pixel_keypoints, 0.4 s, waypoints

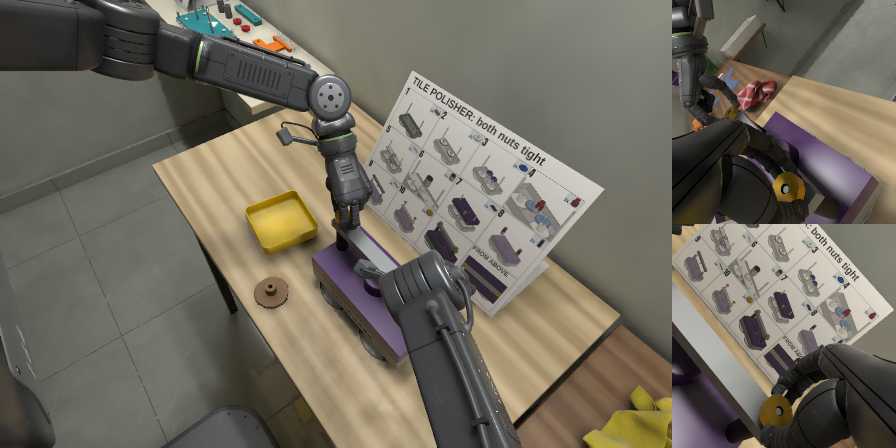R 141 117 611, -1 63 78, 66 -58 48, 24, tips 12 21 104, 20 57 105, 5 57 106, -8 35 49, -18 35 44. L 10 -14 716, -1 60 80, -39 -74 55, 23, tips 13 -21 104, 20 -56 105, 5 -58 105, -8 -34 48, -18 -34 43. Base. Camera 724, 0 -62 -79

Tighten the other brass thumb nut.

R611548498586620510601607489t504516495i499492498m500491497r499501499l500500500 L508411500506477494507495503t499481494i499509497m499511496r499498499l500500500 B500500500
